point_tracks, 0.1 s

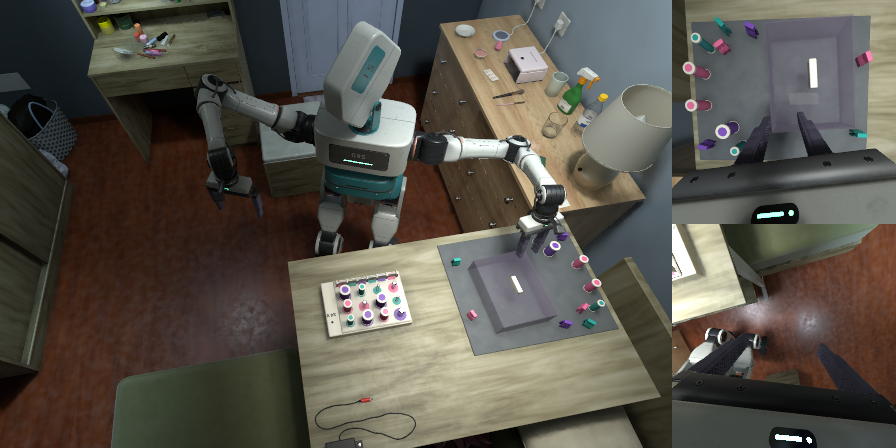R -322 -50 1334, 1 50 86, -98 -19 12, 128. L 655 92 1357, 7 69 72, -96 26 -15, 50. Base. Camera 1375, -1 -50 -86
0: (230.9, 187.4, 1.230)
1: (260.3, 212.1, 1.325)
2: (218.6, 204.2, 1.342)
10: (536.8, 226.0, 1.270)
11: (517.4, 252.7, 1.351)
12: (535.4, 247.3, 1.362)
base: (0.000, 0.000, 0.000)

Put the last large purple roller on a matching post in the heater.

0: (231.0, 187.4, 1.230)
1: (260.3, 212.2, 1.325)
2: (218.6, 204.2, 1.342)
10: (549.8, 221.4, 1.283)
11: (530.1, 248.1, 1.364)
12: (547.8, 242.7, 1.374)
